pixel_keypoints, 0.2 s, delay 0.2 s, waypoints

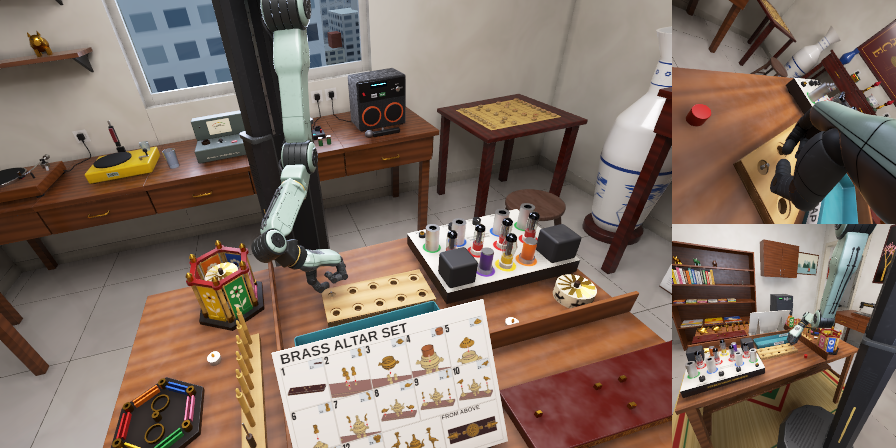R -10 184 1072, 31 84 45, 79 -49 37, 2, tips 23 40 127, 24 70 130, 8 52 89, -13 49 79. Base. Camera 818, -10 -82 -56

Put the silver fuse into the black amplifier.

R483549507491601506500593508t500500501i500503501m500500501r500500500 B500500500
